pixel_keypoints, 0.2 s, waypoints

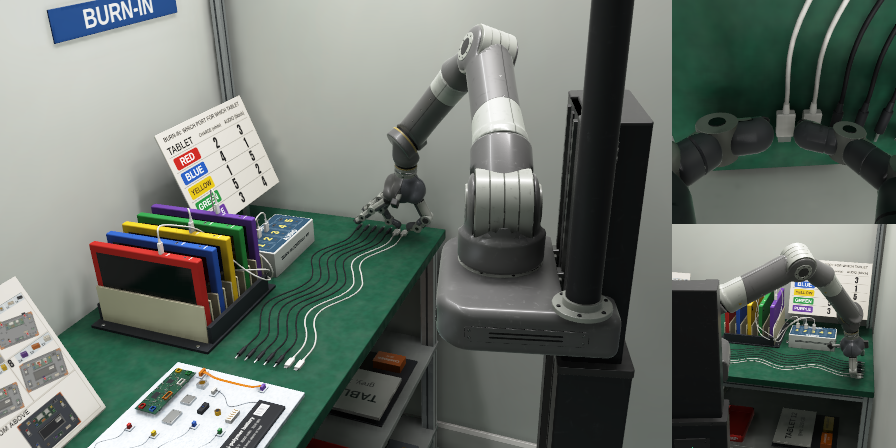R 187 10 1944, 2 82 57, -91 -22 35, 13, tips 0 -19 158, 30 124 157, 0 17 160, -30 125 157. Base. Camera 854, -6 -91 -41

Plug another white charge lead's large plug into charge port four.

R567460502573516501559511502t500500500i500500500m500500500r500500500 B500500500
